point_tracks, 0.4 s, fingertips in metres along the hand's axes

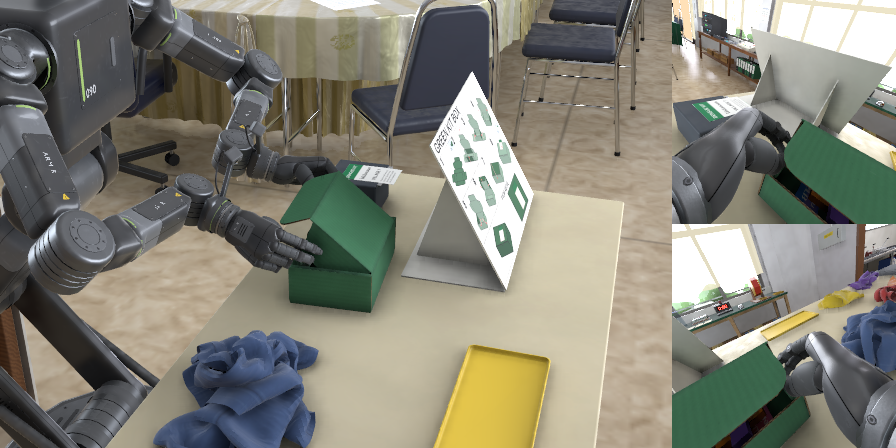R -48 48 1593, 81 39 44, 36 26 -90, 3, tips 19 40 125, 26 62 127, 6 54 125, -10 43 56, -22 42 51. L 4 -44 1774, 61 75 -26, -75 45 -48, 3, tips 16 -38 124, 24 -60 127, 6 -53 124, -10 -43 56, -22 -42 51. Base. Camera 869, 0 -89 -46
0: (247.1, 223.7, 1.541)
1: (304.8, 249.5, 1.603)
2: (309.2, 253.2, 1.583)
3 thumb: (0.019, 0.040, 0.125)
4 index: (0.026, 0.062, 0.127)
5 middle: (0.006, 0.054, 0.125)
6 ring: (-0.010, 0.043, 0.056)
7 little: (-0.022, 0.042, 0.051)
10: (298.9, 153.7, 1.805)
11: (332.3, 202.4, 1.769)
12: (341.6, 197.1, 1.780)
13 thumb: (0.016, -0.038, 0.124)
14 index: (0.024, -0.060, 0.127)
15 middle: (0.006, -0.053, 0.124)
16 ring: (-0.010, -0.043, 0.056)
17 little: (-0.022, -0.042, 0.051)
base: (0.000, 0.000, 0.000)

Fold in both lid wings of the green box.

0: (247.3, 226.0, 1.542)
1: (303.5, 251.6, 1.609)
2: (309.0, 256.1, 1.586)
3 thumb: (0.019, 0.038, 0.125)
4 index: (0.026, 0.065, 0.127)
5 middle: (0.006, 0.055, 0.125)
6 ring: (-0.010, 0.043, 0.055)
10: (299.1, 156.3, 1.806)
11: (331.9, 205.7, 1.771)
12: (339.9, 201.2, 1.780)
13 thumb: (0.014, -0.051, 0.120)
14 index: (0.021, -0.043, 0.122)
15 middle: (0.006, -0.049, 0.122)
